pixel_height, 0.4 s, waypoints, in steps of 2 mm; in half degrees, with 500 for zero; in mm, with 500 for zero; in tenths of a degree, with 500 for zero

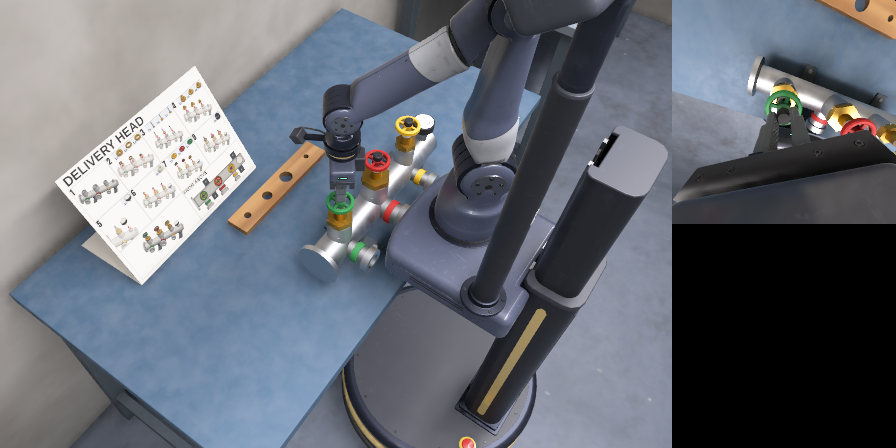R 26 982 788, 0 100 0, -3 0 100, 19. Base. Camera 2026, 1 81 58, 100 -2 0

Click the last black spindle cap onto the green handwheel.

R339193518500501500481 B500500500
